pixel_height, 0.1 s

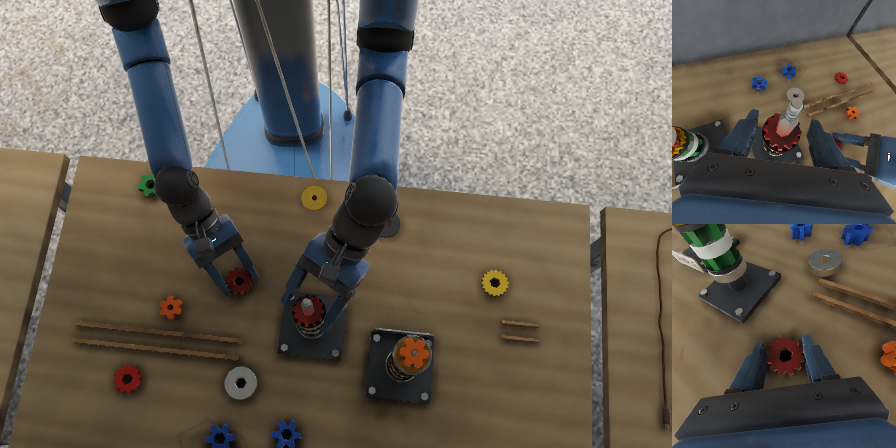R -199 1200 263, 41 67 -62, -83 0 -56, 50. L -56 1035 179, -44 67 -60, -80 0 60, 69. Base. Camera 1220, -1 95 30, 100 1 0

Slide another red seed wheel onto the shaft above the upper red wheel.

R236277041500500500491 L313300196500499500500 B500500500
